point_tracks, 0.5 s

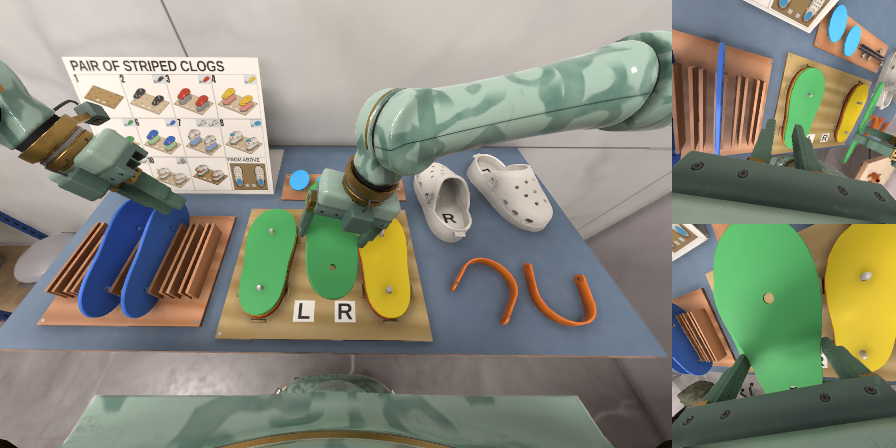R -3 19 391, -34 54 77, 94 20 27, 98. L -283 -34 381, 43 47 77, 90 -23 -36, 24. Base. Head 0 55. Camera 456, 0 -57 -82
0: (362.8, 188.0, 0.298)
1: (299.7, 227.1, 0.375)
2: (363.8, 239.7, 0.407)
10: (75.5, 152.3, 0.289)
11: (177.0, 199.4, 0.373)
12: (160.4, 206.2, 0.389)
base: (0.000, 0.000, 0.000)
head: (0.001, 0.960)

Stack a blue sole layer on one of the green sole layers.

0: (407.8, 209.9, 0.324)
1: (356.8, 248.8, 0.420)
2: (418.2, 250.3, 0.425)
10: (64.6, 166.6, 0.291)
11: (152.8, 214.7, 0.394)
12: (129.2, 215.7, 0.397)
